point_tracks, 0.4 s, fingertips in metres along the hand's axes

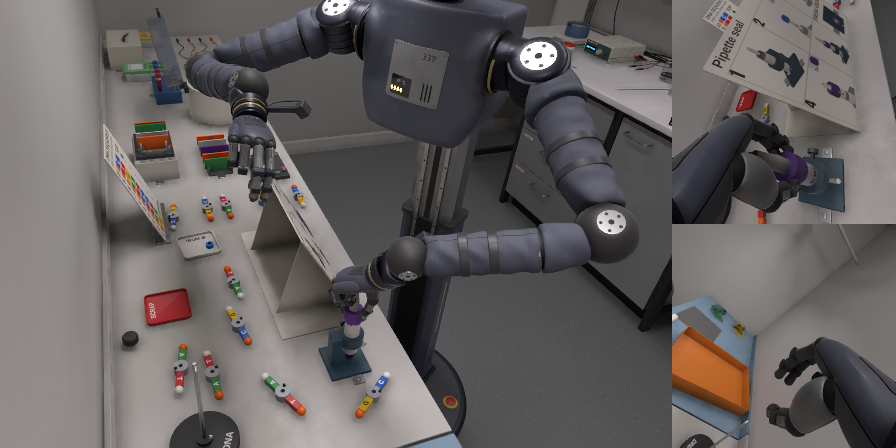R -131 -51 891, -10 100 -1, 32 2 -95, 31, tips 15 23 124, 24 70 126, 6 70 125, -10 40 66, -21 39 59. L 37 172 1075, -5 82 57, 79 38 -48, 28, tips 15 -26 124, 24 -68 125, 6 -68 125, -10 -42 57, -22 -41 51. Base. Camera 902, 6 -82 -57
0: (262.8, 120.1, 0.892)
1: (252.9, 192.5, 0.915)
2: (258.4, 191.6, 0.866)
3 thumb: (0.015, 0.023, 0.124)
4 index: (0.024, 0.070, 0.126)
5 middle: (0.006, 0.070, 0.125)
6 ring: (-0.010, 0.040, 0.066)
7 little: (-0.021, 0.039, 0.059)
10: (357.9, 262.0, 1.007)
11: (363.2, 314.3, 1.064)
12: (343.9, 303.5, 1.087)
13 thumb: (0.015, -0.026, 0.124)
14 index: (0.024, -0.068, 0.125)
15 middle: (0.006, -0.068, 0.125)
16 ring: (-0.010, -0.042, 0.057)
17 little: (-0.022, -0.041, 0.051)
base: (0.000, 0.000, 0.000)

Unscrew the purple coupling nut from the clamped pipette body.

0: (262.2, 120.3, 0.891)
1: (252.3, 192.8, 0.915)
2: (257.8, 191.8, 0.866)
6 ring: (-0.010, 0.041, 0.066)
10: (357.6, 262.4, 1.008)
11: (361.1, 308.7, 1.079)
12: (344.9, 309.0, 1.075)
13 thumb: (0.019, -0.061, 0.109)
14 index: (0.021, -0.050, 0.119)
15 middle: (0.006, -0.052, 0.118)
16 ring: (-0.011, -0.043, 0.056)
17 little: (-0.021, -0.041, 0.051)
